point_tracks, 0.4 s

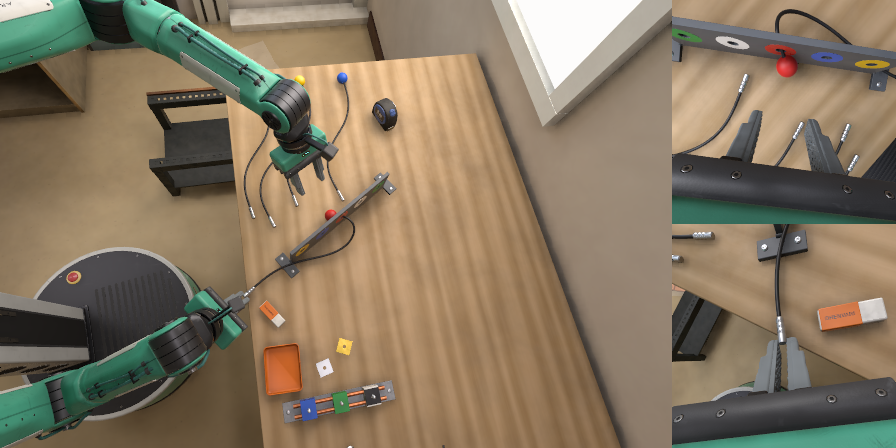R -208 165 812, 25 -17 95, 70 71 -6, 8. L -58 -93 828, 16 55 82, -76 60 -26, 46. Camera 1655, 10 -32 -94
0: (208.0, 322.0, 0.698)
1: (235.3, 294.2, 0.813)
2: (244.1, 303.3, 0.811)
10: (296.0, 141.8, 0.730)
11: (297.5, 189.6, 0.820)
12: (320.5, 172.7, 0.837)

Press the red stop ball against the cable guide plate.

0: (208.0, 321.9, 0.698)
1: (236.6, 295.4, 0.813)
2: (242.8, 302.0, 0.812)
10: (301.9, 159.6, 0.751)
11: (307.7, 206.5, 0.836)
12: (327.3, 187.1, 0.856)
